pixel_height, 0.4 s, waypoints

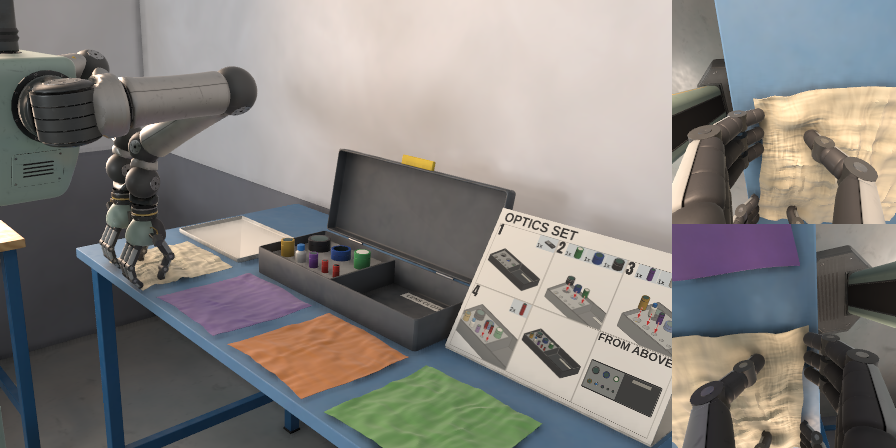R -435 629 1547, 0 100 0, -80 0 -61, 44, tips 0 -32 145, 23 31 147, 0 31 147, -23 31 147. L -519 628 1672, 0 100 -1, 80 1 60, 45, tips 0 32 145, 23 -31 146, 0 -31 147, -23 -31 147. Base. Camera 647, 1 30 95, 100 -2 0

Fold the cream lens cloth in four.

R148276015500500500501t500500500i500500500m500500500r500500500 L127258015500500500500t500500500i500500500m500500500r500500500 B500500500
